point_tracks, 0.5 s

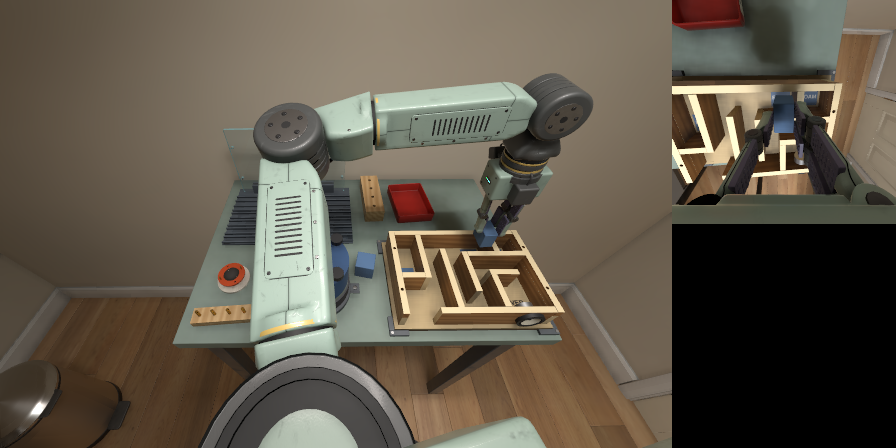R 321 -1 550, 10 66 75, 100 -7 -7, 26. Base. Head -14 49. Camera 543, 0 -66 -75
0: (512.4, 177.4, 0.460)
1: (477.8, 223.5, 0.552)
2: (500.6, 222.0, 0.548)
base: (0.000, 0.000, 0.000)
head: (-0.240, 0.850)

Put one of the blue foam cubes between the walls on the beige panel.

0: (499.8, 195.0, 0.492)
1: (469.9, 235.7, 0.583)
2: (489.6, 234.3, 0.581)
head: (-0.239, 0.850)
